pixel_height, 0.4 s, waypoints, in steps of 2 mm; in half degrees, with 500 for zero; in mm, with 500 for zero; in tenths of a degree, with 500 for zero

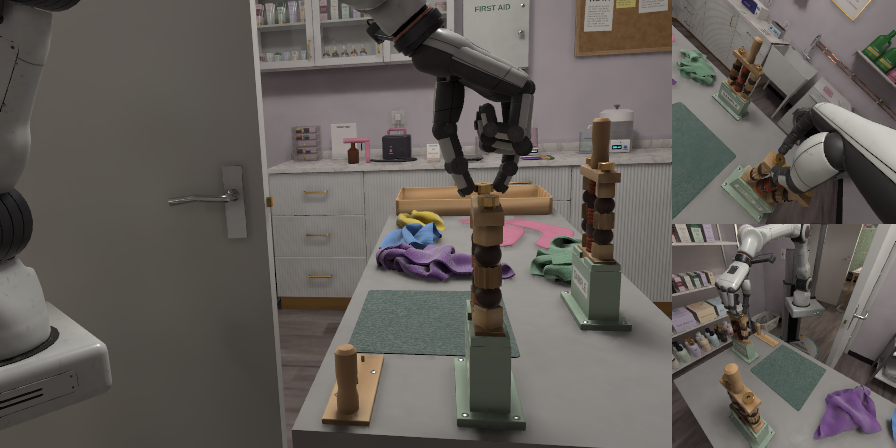R 189 102 740, 3 100 0, 100 -3 4, 12, tips 21 42 177, 22 88 179, 10 64 99, -14 59 88, -30 58 80. Base. Camera 1187, -1 20 98, 100 5 0

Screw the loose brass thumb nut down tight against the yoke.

R483178542500500500492t482507500i518494500m500500500r500500500l500500500 B500500500
